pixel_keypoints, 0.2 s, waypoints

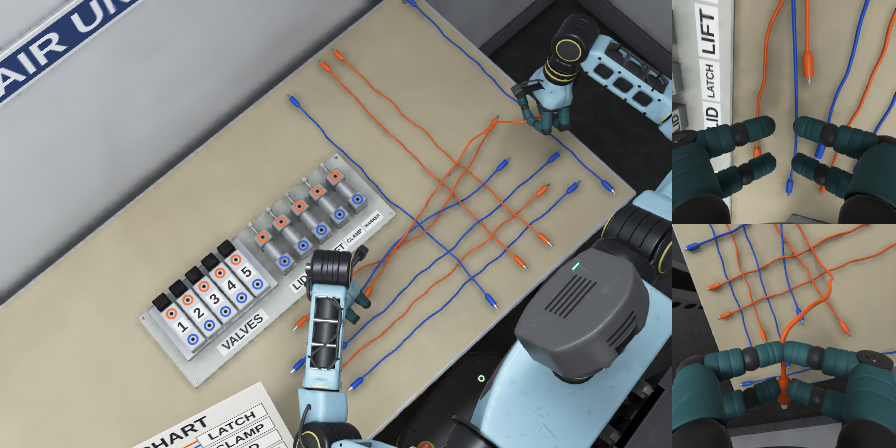R 386 -197 1653, -13 56 82, -40 -79 47, 0, tips 19 -5 107, 19 5 107, -19 10 107, -19 -10 108. L 6 149 1685, 6 32 95, 77 58 -25, 12, tips 19 14 109, 19 -14 109, -19 -14 109, -19 14 109. Base. Camera 1703, -4 -33 -94

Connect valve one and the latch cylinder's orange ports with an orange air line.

R718284500698353500693342500t500510491i500484484m500484485r500518483 L525566525535597523519582523t500500499i500500500m500500500r500500500 B500500500
